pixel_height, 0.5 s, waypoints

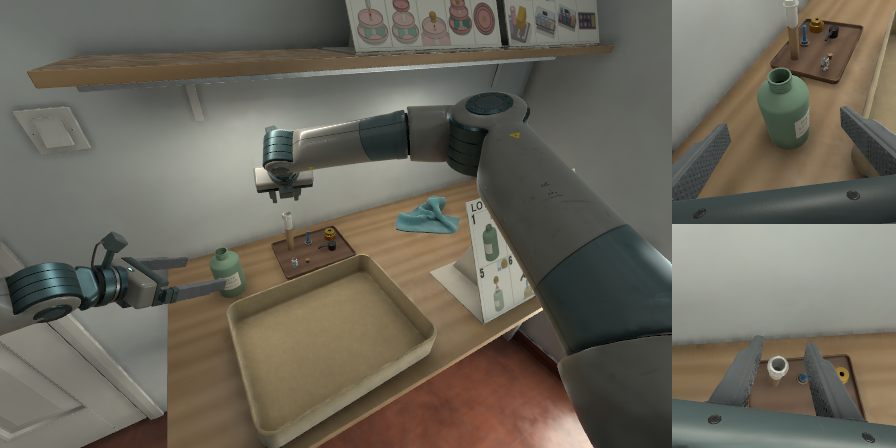R -141 386 657, -16 74 65, 97 0 24, 48. L -318 468 444, 42 58 70, 86 0 -52, 128. Head -14 36. Camera 585, 0 59 81, 100 0 0

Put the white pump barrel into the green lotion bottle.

R285201181501500500496 L216270091501500500478 E501500
